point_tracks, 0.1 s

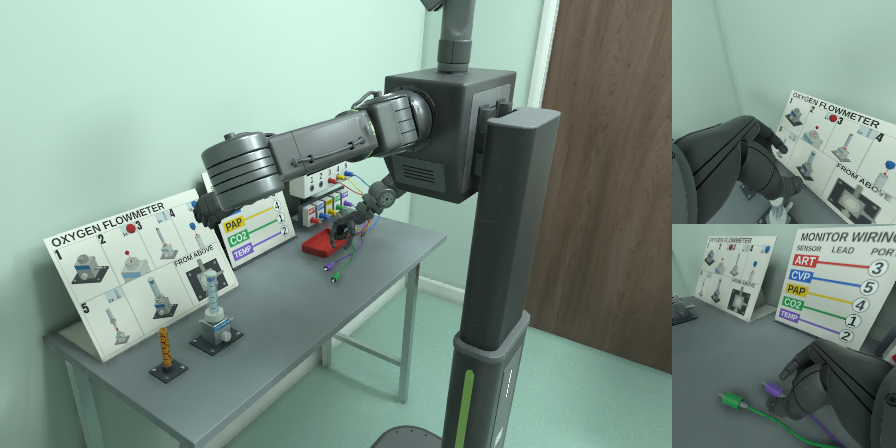R 12 66 1500, -19 97 -17, -94 -13 31, 15, tips 13 20 105, 13 59 105, 5 36 62, -8 34 55, -18 33 50. L -275 -14 1087, -31 47 83, 88 -18 43, 21, tips 13 -16 104, 13 -63 106, 5 -36 62, -8 -34 55, -18 -33 50. Base. Camera 736, 1 -92 -40
0: (346.4, 206.5, 1.520)
1: (344.5, 245.4, 1.494)
2: (333.6, 243.8, 1.505)
3: (0.013, 0.020, 0.105)
4: (0.013, 0.059, 0.105)
5: (0.005, 0.036, 0.062)
6: (-0.008, 0.034, 0.055)
7: (-0.018, 0.033, 0.050)
10: (215.9, 187.3, 0.988)
11: (219.2, 214.8, 1.096)
12: (200.6, 218.1, 1.078)
13: (0.013, -0.016, 0.104)
14: (0.013, -0.063, 0.106)
15: (0.005, -0.036, 0.062)
16: (-0.008, -0.034, 0.055)
17: (-0.018, -0.033, 0.050)
base: (0.000, 0.000, 0.000)

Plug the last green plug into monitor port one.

0: (344.6, 209.9, 1.507)
1: (344.0, 249.3, 1.483)
2: (333.0, 247.9, 1.492)
4: (0.012, 0.058, 0.105)
5: (0.005, 0.037, 0.062)
7: (-0.018, 0.033, 0.049)
10: (216.0, 187.3, 0.988)
11: (219.2, 214.8, 1.096)
12: (200.6, 218.1, 1.078)
14: (0.013, -0.063, 0.105)
15: (0.005, -0.037, 0.062)
